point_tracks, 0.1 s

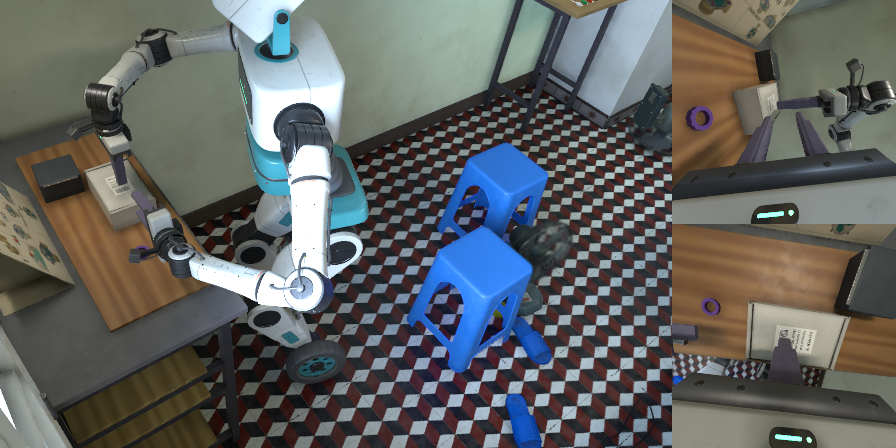R -568 -119 1563, -9 68 73, -58 -63 52, 0. L -484 -48 1455, -58 -50 65, -2 -78 -62, 44. Base. Camera 1923, 8 -68 -73
0: (111.8, 142.8, 1.476)
1: (121.9, 180.3, 1.558)
2: (118.9, 175.9, 1.568)
10: (157.8, 228.1, 1.378)
11: (135.9, 193.0, 1.435)
12: (141.9, 214.0, 1.475)
base: (0.000, 0.000, 0.000)

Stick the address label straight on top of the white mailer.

0: (110.4, 127.1, 1.461)
1: (123.6, 170.4, 1.533)
2: (114.8, 157.2, 1.564)
10: (157.8, 228.1, 1.378)
11: (135.9, 193.1, 1.435)
12: (141.9, 214.1, 1.475)
